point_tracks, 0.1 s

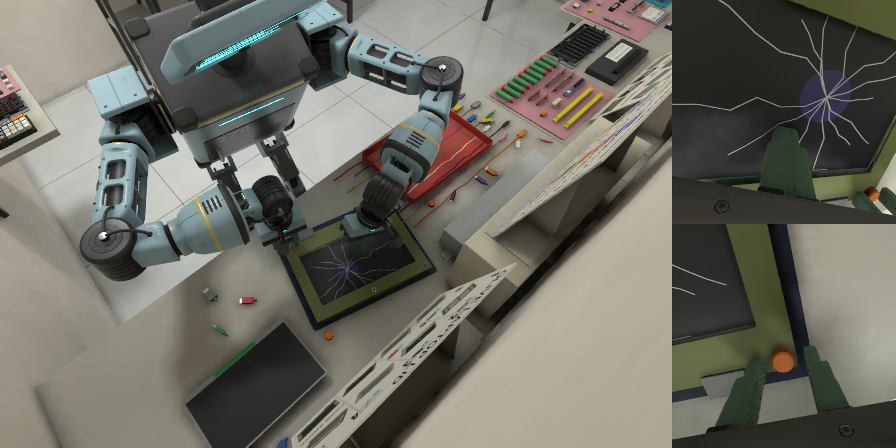R -125 53 987, 4 52 86, -90 39 -20, 37. L 44 61 984, -27 62 74, -86 19 -48, 0. Base. Camera 907, -4 -51 -86
0: (277.9, 218.9, 0.884)
1: (296.0, 239.2, 0.993)
2: (275.3, 248.3, 0.981)
10: (368.5, 217.5, 0.896)
11: (349.1, 248.1, 0.980)
12: (355.7, 246.3, 0.989)
base: (0.000, 0.000, 0.000)

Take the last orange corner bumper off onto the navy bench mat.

0: (278.3, 219.6, 0.884)
1: (296.3, 239.8, 0.992)
2: (275.7, 248.8, 0.981)
10: (368.3, 220.1, 0.906)
11: (349.3, 249.9, 0.990)
12: (355.9, 248.1, 1.000)
